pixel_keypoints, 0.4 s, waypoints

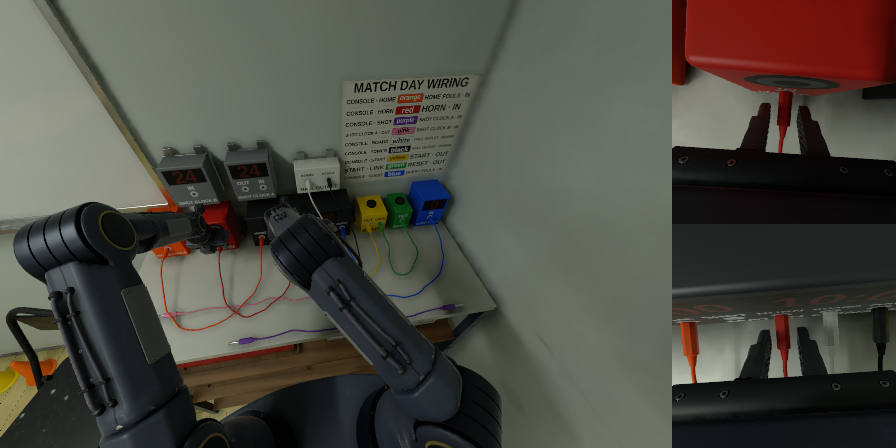R -169 51 871, -7 30 95, 99 -12 12, 26. L -407 79 845, -7 33 94, 99 -11 11, 27. Base. Camera 726, 0 -69 -72

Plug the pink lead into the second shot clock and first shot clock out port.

R448508395449523415463524405 L357521394379534411363541400
